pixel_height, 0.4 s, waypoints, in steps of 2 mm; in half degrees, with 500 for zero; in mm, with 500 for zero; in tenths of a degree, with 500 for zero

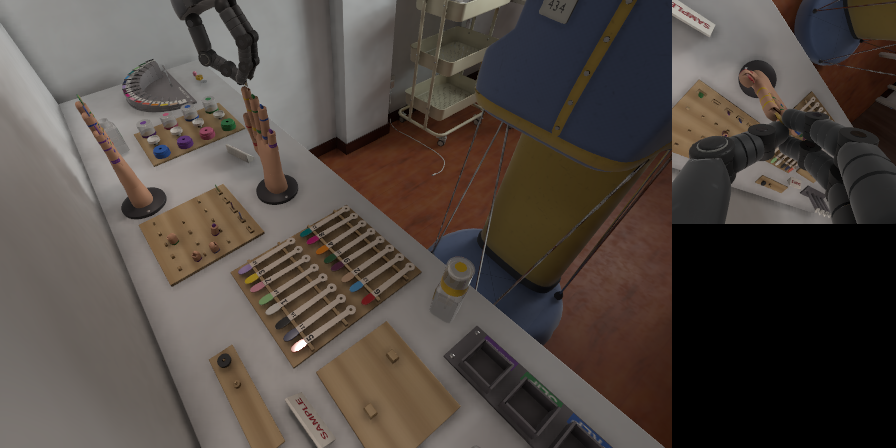R -201 300 663, 33 92 -22, 93 -36 -10, 0, tips 0 -7 176, 15 7 177, -15 5 177. Base. Camera 1365, -4 75 66, 100 5 0

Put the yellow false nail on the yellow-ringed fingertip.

R239072532501503500500t500508497i500491496m500495498 B500500500
